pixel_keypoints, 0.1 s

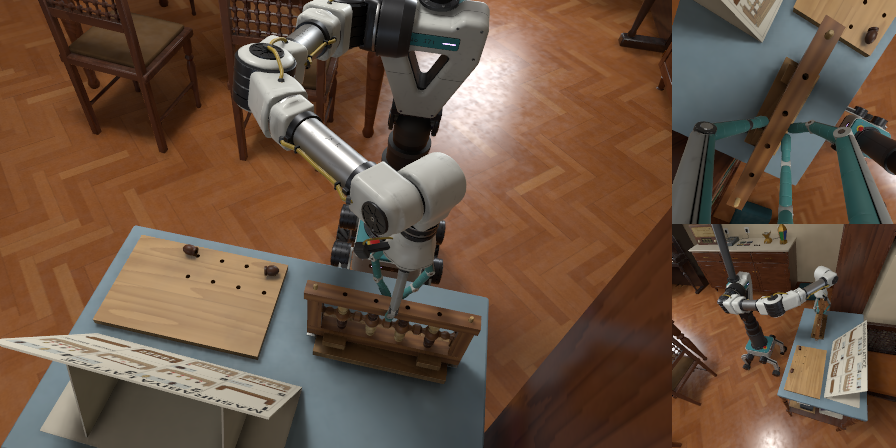R 101 135 928, -9 64 76, 24 -73 64, 24, tips 0 -34 199, 10 7 197, -6 7 197. Base. Camera 1758, 5 -63 -77

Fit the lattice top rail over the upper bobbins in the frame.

R569548492553634482560584502t500493500i517509502m479509502 B500500500
